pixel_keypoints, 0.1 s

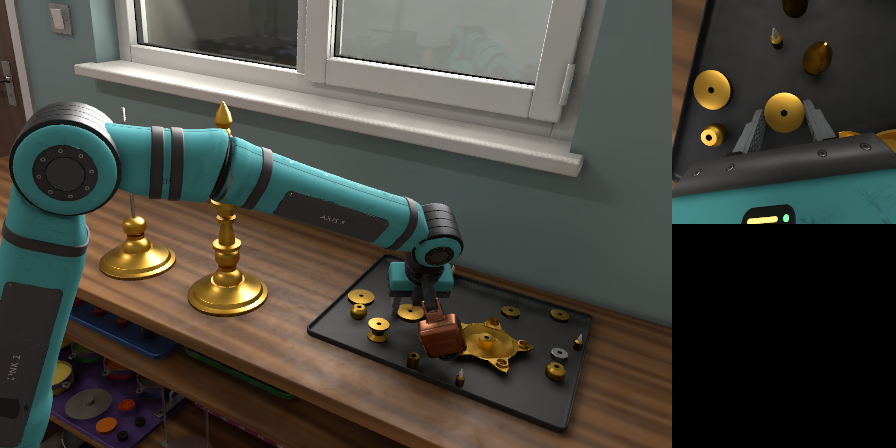R 146 165 1088, -7 66 75, 100 3 6, 53. Base. Camera 622, 6 -90 -42

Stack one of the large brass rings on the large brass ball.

R585563496558618497590619496 B500500500
